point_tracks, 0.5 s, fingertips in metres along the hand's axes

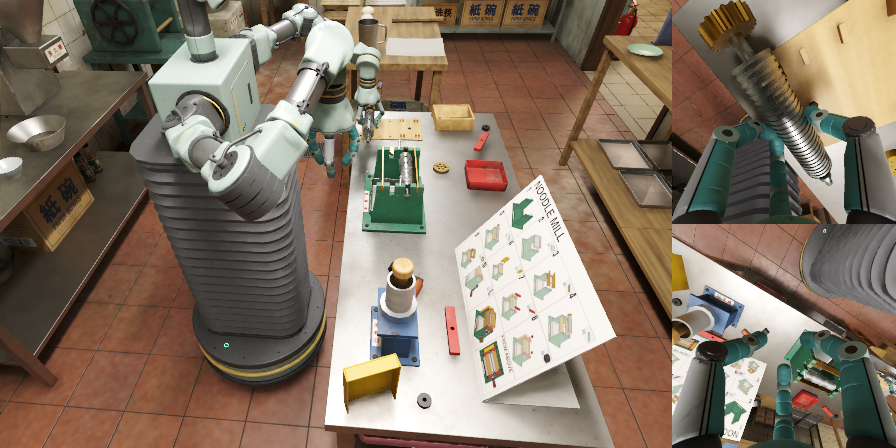R -7 -129 878, 2 72 69, 9 -69 72, 44, tips 0 -30 147, 26 15 147, -26 15 147. L 117 -391 1600, 2 72 69, 100 4 -7, 27, tips 0 34 147, 5 -14 139, -6 -14 140. Base. Camera 853, -3 -72 -69
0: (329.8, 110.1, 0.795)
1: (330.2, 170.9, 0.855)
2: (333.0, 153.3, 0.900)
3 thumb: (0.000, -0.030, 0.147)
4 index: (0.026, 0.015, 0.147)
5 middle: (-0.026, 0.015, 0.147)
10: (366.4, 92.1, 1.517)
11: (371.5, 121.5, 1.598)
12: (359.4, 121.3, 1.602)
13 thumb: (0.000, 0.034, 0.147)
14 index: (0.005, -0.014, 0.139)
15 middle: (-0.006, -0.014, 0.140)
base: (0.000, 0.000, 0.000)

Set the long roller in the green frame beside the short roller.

0: (340.9, 120.0, 0.818)
1: (341.2, 175.3, 0.888)
2: (343.3, 160.4, 0.923)
3 thumb: (0.000, -0.022, 0.147)
4 index: (0.020, 0.012, 0.147)
5 middle: (-0.020, 0.012, 0.147)
10: (367.3, 83.1, 1.487)
11: (370.5, 113.6, 1.569)
12: (362.1, 113.4, 1.571)
13 thumb: (0.000, -0.012, 0.120)
14 index: (-0.005, 0.018, 0.123)
15 middle: (0.005, 0.017, 0.123)
